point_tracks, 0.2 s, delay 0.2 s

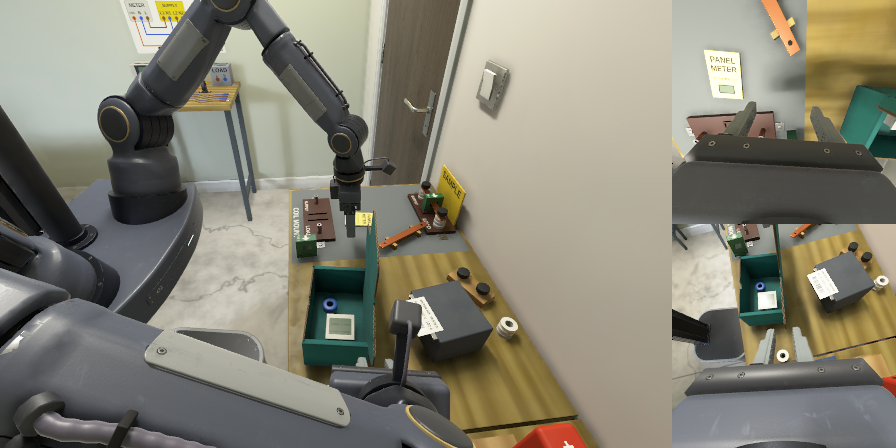R 51 187 400, 2 14 99, 100 5 -3, 24. L 37 -7 771, 6 77 64, -4 64 -77, 78. Base. Camera 579, 1 -77 -64
0: (388.6, 409.9, 0.282)
1: (357.7, 366.6, 0.401)
2: (392.1, 368.9, 0.400)
10: (348.7, 178.5, 0.695)
11: (350.1, 233.1, 0.733)
12: (350.1, 208.1, 0.809)
base: (0.000, 0.000, 0.000)

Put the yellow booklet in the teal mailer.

0: (388.6, 409.7, 0.282)
1: (357.7, 366.5, 0.401)
2: (392.1, 368.7, 0.400)
10: (357.2, 168.7, 0.779)
11: (358.1, 218.2, 0.818)
12: (357.2, 196.7, 0.894)
